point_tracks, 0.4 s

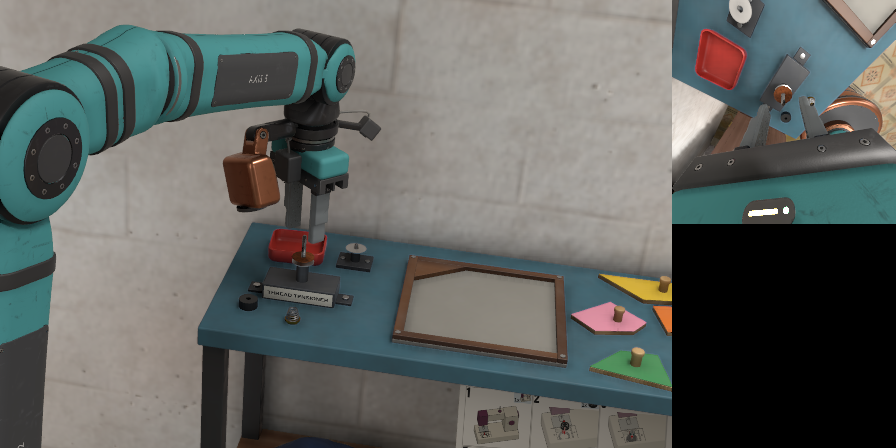R -42 2 1502, -7 89 44, 62 39 -68, 41. Camera 787, 7 -89 -45
0: (309.2, 141.9, 1.448)
1: (290.3, 215.9, 1.523)
2: (317.6, 233.8, 1.481)

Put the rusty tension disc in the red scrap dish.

0: (307.8, 168.4, 1.466)
1: (289.2, 240.1, 1.541)
2: (316.2, 258.5, 1.499)
